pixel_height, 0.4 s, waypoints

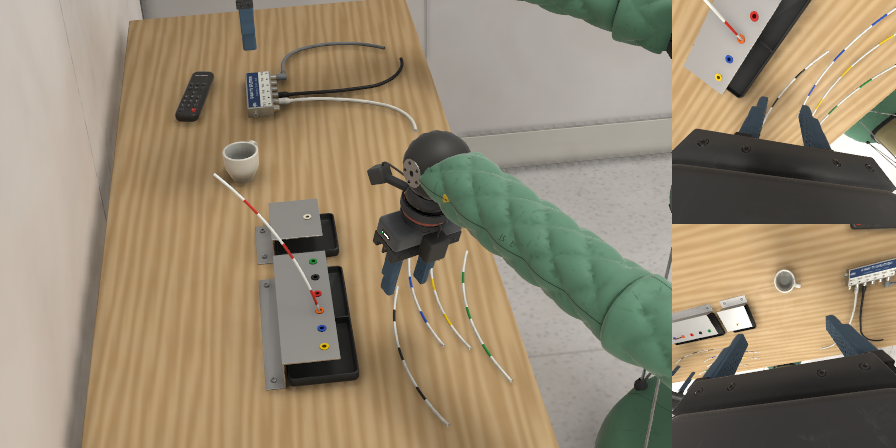R -179 802 1621, 0 100 0, -10 0 100, 110. L 47 985 1193, -20 97 12, 84 11 53, 44. Camera 1101, -3 60 80, 100 5 0

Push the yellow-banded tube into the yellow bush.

R247024298500500500500 L437273100459516472500
